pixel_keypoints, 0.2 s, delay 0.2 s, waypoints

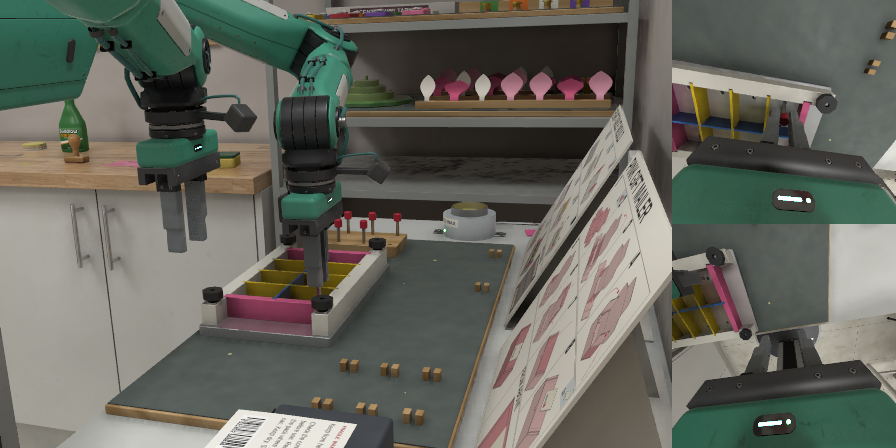R -177 14 889, 4 97 26, -31 26 -92, 40. L -25 70 1025, 6 97 26, -32 26 -91, 13. Base. Camera 1231, -4 -97 -25

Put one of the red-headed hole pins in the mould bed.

R343367501365507500340527501 L475450501478581503485572499 B500499500
